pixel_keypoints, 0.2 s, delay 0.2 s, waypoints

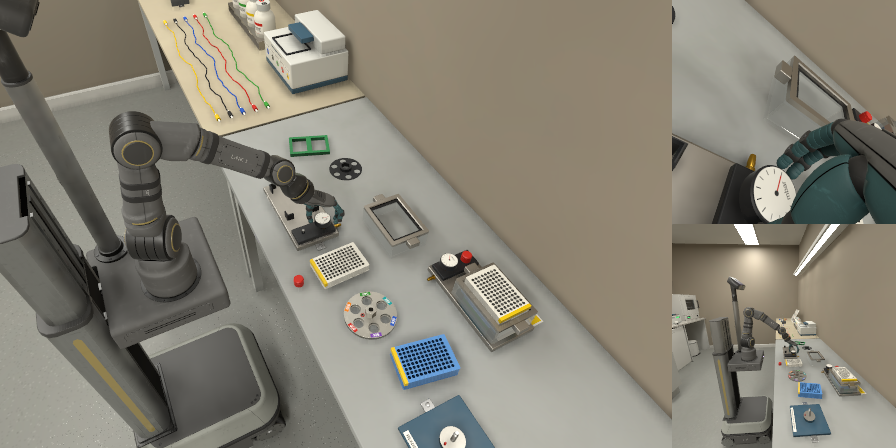R -34 -14 1233, -2 66 75, 100 -5 8, 53, tips 13 6 105, 17 72 105, 4 72 105. Base. Camera 1820, 1 -66 -75

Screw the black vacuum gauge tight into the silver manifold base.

R486442499475498491498484507t499499500i500500500m499500500 B500500500
